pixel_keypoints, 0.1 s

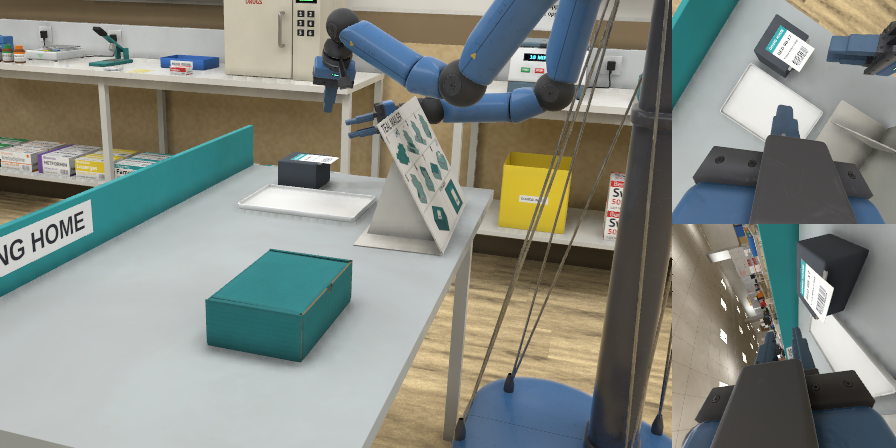R 41 -253 2009, -97 23 -1, 22 93 29, 24. L -20 -288 1840, -16 68 71, 99 8 14, 0. Base. Camera 546, 2 -95 -31

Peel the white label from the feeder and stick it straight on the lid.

R561348494516347498518372497 L499261500 B500500500
